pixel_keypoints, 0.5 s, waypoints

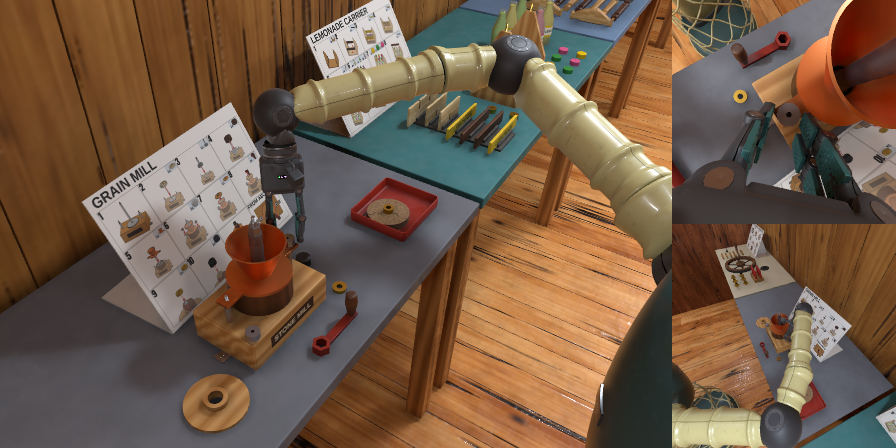R -96 13 1181, 5 93 36, -99 9 -11, 35. Base. Camera 903, 0 -77 -63

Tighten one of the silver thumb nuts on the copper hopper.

R432424494458502506433518491
